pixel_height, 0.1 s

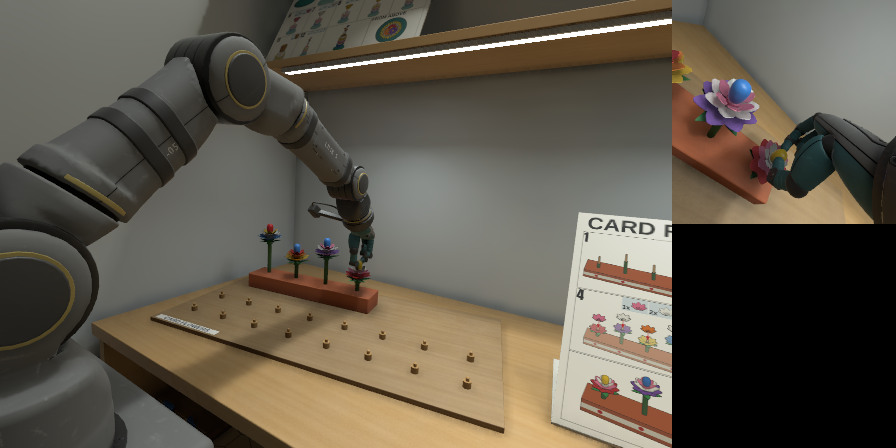R 64 214 744, -2 100 1, 53 0 85, 5, tips 15 26 90, 16 49 92, 6 37 53. Base. Camera 314, 1 16 99, 100 -5 0

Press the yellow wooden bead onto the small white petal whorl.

R359264104499500500495t501522486i505478484m500500500 B500500500
